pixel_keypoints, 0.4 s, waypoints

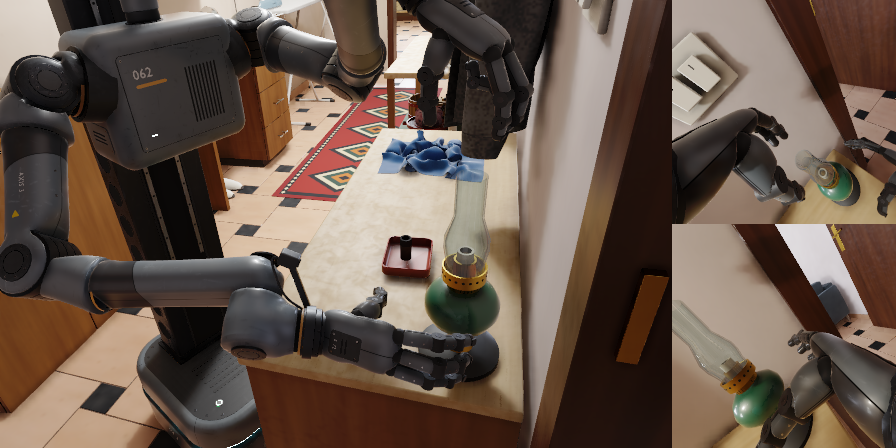R 114 124 618, 79 -12 60, 60 34 -72, 96, tips 16 -31 111, 31 124 111, 6 125 112, -20 124 110. L 150 -122 541, 7 86 51, -81 -25 53, 70, tips 16 -3 124, 28 -90 125, 6 -89 125, -13 -40 66. Base. Camera 549, -8 -85 -52

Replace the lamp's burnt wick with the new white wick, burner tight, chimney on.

R482692444530618454593688447t501499499i500500500m500500501r500500500 L609140539573297532639308539t500499500i500500500m500500500r500500501 B500500500
